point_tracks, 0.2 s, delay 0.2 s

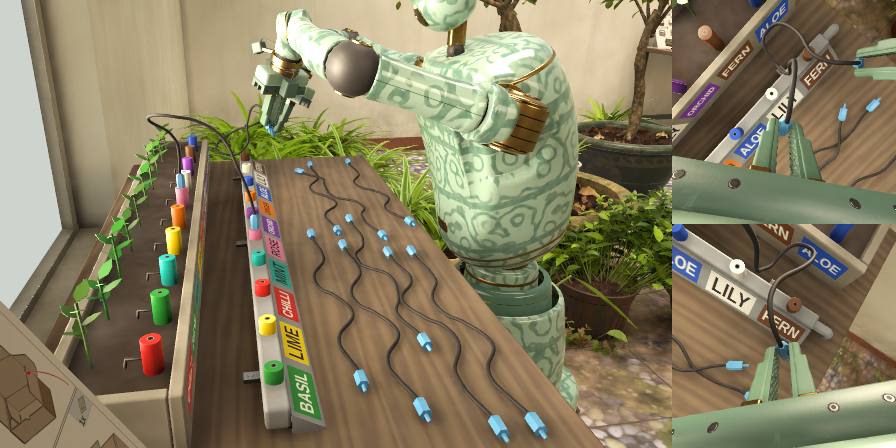R -152 -246 1468, -42 89 18, -78 -45 44, 13. L -149 -235 1322, -32 78 53, 76 -13 64, 13. Base. Camera 437, 1 -93 -37
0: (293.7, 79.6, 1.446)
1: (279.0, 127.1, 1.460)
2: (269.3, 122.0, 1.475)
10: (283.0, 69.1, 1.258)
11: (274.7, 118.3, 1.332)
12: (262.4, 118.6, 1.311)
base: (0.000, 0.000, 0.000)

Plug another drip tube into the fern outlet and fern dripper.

0: (295.3, 84.2, 1.467)
1: (272.1, 126.2, 1.462)
2: (267.4, 123.7, 1.474)
10: (281.5, 77.4, 1.242)
11: (263.7, 118.4, 1.326)
12: (256.7, 119.1, 1.312)
